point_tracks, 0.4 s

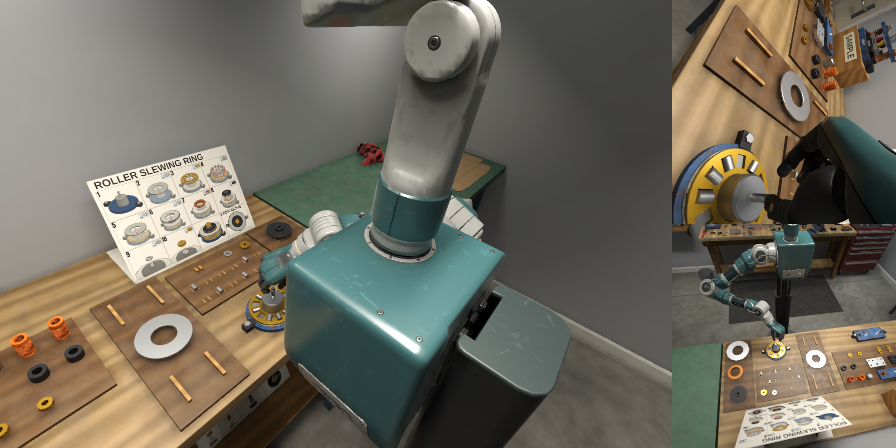R -156 161 874, -28 55 78, -85 24 -47, 10, tips 15 29 124, 15 64 125, 7 44 74, -10 40 66, -21 39 59. Base. Camera 757, 11 -82 -57
0: (280.6, 264.9, 0.779)
1: (278.8, 284.9, 0.881)
2: (267.6, 288.8, 0.866)
3: (0.015, 0.029, 0.124)
4: (0.015, 0.064, 0.125)
5: (0.007, 0.044, 0.074)
6: (-0.010, 0.040, 0.066)
7: (-0.021, 0.039, 0.059)
base: (0.000, 0.000, 0.000)

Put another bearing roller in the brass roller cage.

0: (258.8, 244.1, 0.863)
1: (263.3, 273.4, 0.948)
2: (253.4, 278.0, 0.931)
3: (0.015, 0.028, 0.124)
4: (0.015, 0.065, 0.125)
